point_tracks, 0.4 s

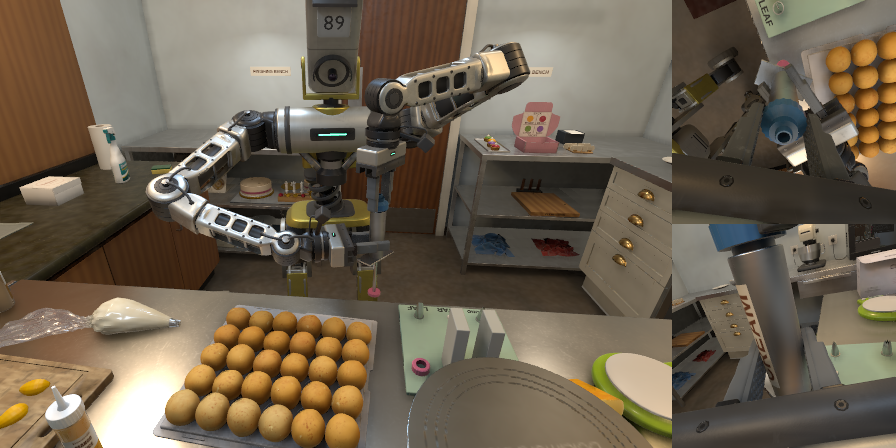R 100 38 775, 99 -7 14, 16 43 -89, 33. L 90 -45 732, 0 90 43, -62 34 -71, 39. Base. Camera 560, 0 -90 -44
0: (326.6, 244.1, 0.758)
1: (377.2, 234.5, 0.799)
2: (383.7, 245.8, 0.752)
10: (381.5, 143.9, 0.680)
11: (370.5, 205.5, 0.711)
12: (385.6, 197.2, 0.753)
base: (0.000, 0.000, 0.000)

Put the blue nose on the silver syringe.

0: (326.7, 243.7, 0.758)
1: (379.2, 237.4, 0.784)
2: (381.7, 241.6, 0.766)
10: (381.5, 144.3, 0.681)
11: (374.0, 202.3, 0.729)
12: (382.3, 200.8, 0.737)
